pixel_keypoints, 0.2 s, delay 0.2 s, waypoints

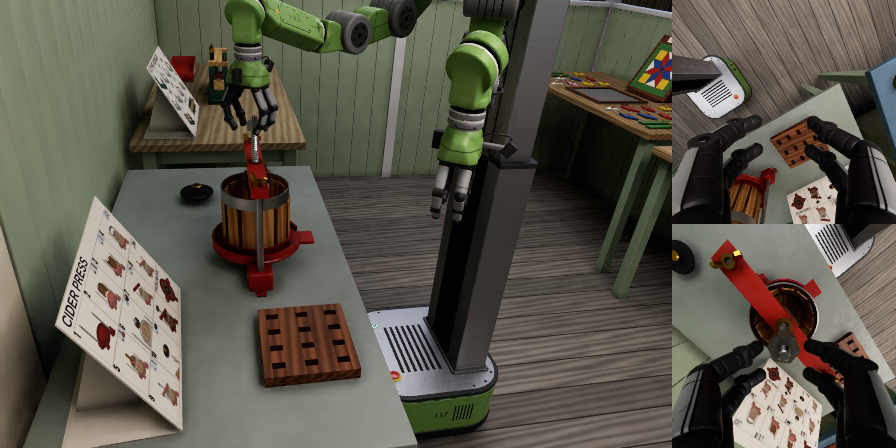R -200 -230 1203, -6 88 48, 90 26 -36, 44, tips 18 -30 146, 18 30 146, -18 30 147, -18 -30 146. L 206 -33 935, -6 88 48, -36 43 -83, 49, tips 19 33 147, 18 -32 147, -18 -33 147, -18 33 147. Base. Camera 765, 6 -87 -48

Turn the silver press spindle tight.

R419274500406354478435350522t500500500i500500500m500500499r500500500 L624377500609484498616459503t500500500i500499500m500499500r500500500 B500500500
